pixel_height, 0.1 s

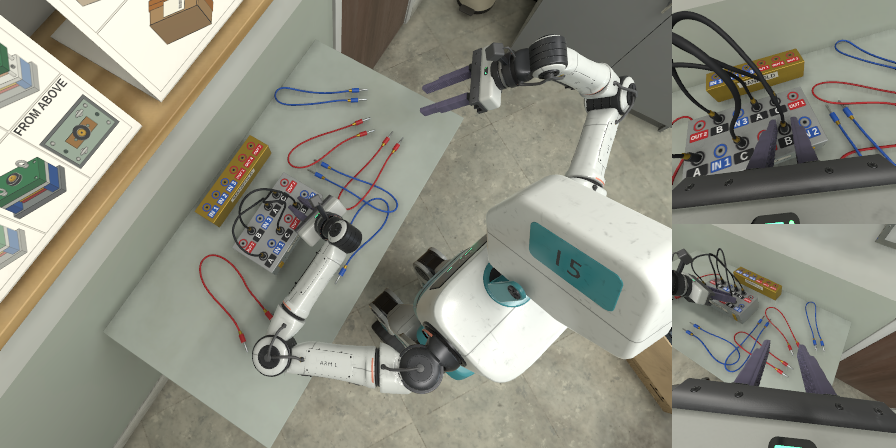R 218 776 486, -69 71 10, 14 0 99, 50. L -112 981 281, -50 71 49, 69 -1 73, 25. Base. Camera 1085, 0 97 22, 100 0 0

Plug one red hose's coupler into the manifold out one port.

R413100287499498496500 L301207125500500500500 B500500500
